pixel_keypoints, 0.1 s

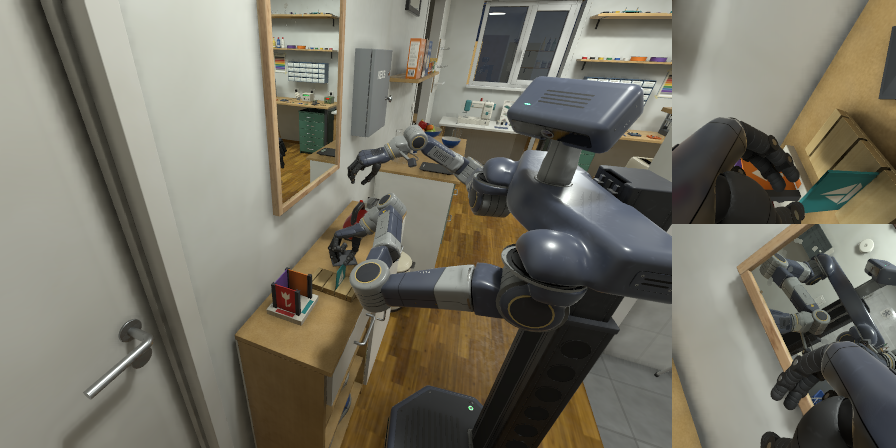R 80 -154 1092, -40 67 62, -90 -17 -40, 28, tips 15 26 124, 24 69 125, 6 68 125, -10 40 66, -21 39 59. L 18 118 995, -25 96 12, 89 28 -36, 16, tips 15 -31 124, 24 -62 125, 6 -62 125, -10 -40 66, -22 -39 59. Base. Camera 712, 3 -87 -49

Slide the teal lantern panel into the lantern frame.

R538393500528436502515431498t500500500i500500500m500500500r500500500l501499499 L514503504t500500500i500500500m500500500r500500500l500500500 B500500500
